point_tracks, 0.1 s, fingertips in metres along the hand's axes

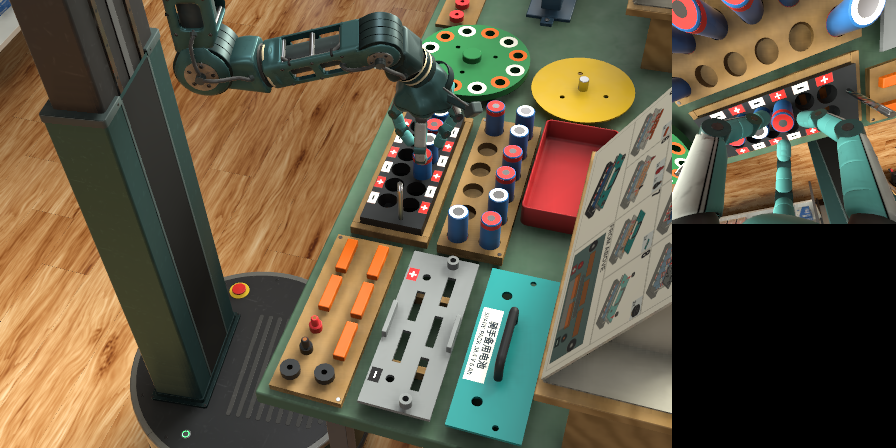R 143 -130 1479, 6 67 74, -93 30 -20, 37, tips 0 -28 153, 23 13 152, -23 13 152. Base. Camera 1114, -8 -67 -74
0: (423.0, 86.6, 1.391)
1: (438.2, 138.9, 1.485)
2: (406.3, 148.8, 1.474)
3 thumb: (0.000, -0.028, 0.153)
4 index: (0.023, 0.013, 0.152)
5 middle: (-0.023, 0.013, 0.152)
base: (0.000, 0.000, 0.000)

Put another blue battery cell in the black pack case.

0: (429.1, 91.1, 1.369)
1: (444.3, 143.0, 1.465)
2: (411.5, 155.0, 1.451)
3 thumb: (0.000, -0.029, 0.153)
4 index: (0.025, 0.015, 0.152)
5 middle: (-0.024, 0.014, 0.153)
